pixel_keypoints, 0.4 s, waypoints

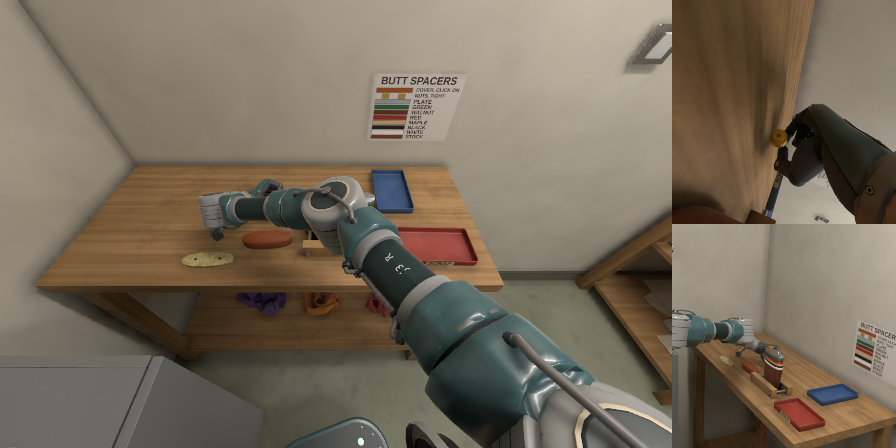R -146 -56 753, 80 21 56, -26 -72 64, 0, tips 17 35 107, 19 52 108, 6 43 74, -10 40 66, -21 39 60. Base. Head -18 48. Camera 1366, 1 -66 -75

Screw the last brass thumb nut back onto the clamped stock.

R409454500451476496449466503t500506500i500499500m500500500r500500499l500500500 B500500500 E500500
